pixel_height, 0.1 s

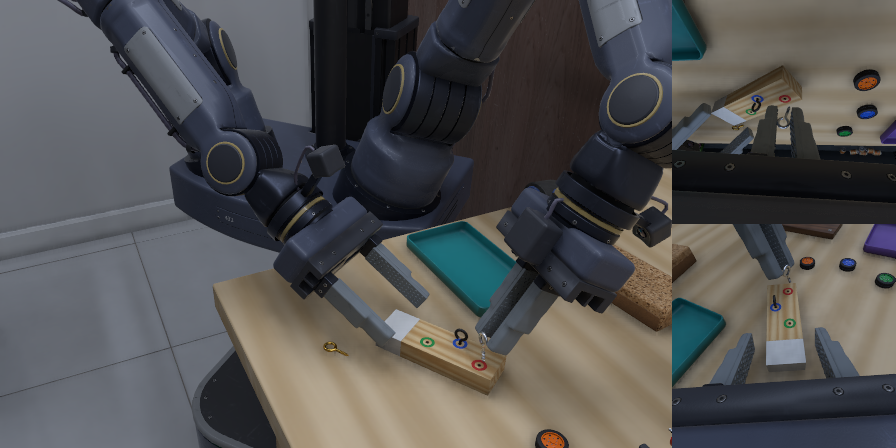R 62 396 484, 71 50 -49, -56 -1 -83, 61. L 145 375 430, -48 87 -13, 27 1 -96, 13. Camera 432, 0 52 85, 100 0 0

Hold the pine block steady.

R400323023500500500491 L496331057500500500487
